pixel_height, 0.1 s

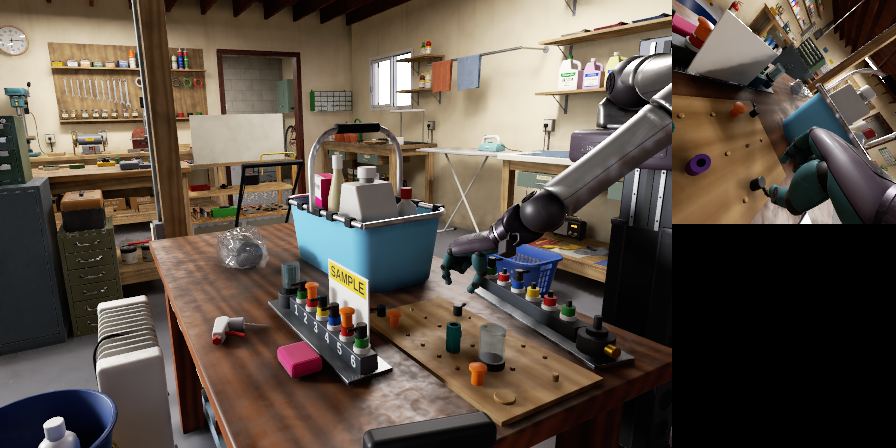R 256 348 916, -6 95 31, -83 -22 51, 20, tips 15 22 125, 16 71 126, 6 43 74, -10 40 66, -22 39 59. Base. Camera 435, -1 22 97, 100 3 0

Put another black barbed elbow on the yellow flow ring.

R458282087485518502499t500500499i500499500m500500500r500500499l501500500 B500500500
